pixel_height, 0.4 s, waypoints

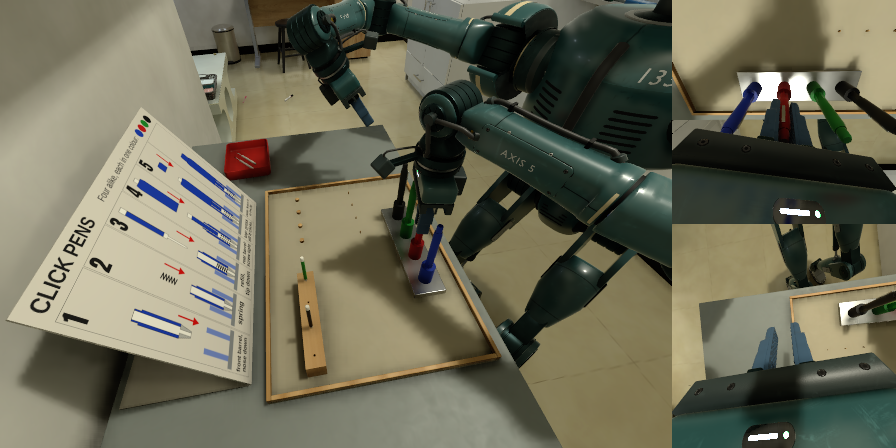R 54 323 644, 51 85 14, 26 0 -97, 20. L 140 395 382, -1 100 0, 8 0 100, 13. Base. Camera 503, -2 72 70, 100 3 0

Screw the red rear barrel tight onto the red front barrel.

R364116181 L421222109500568500495
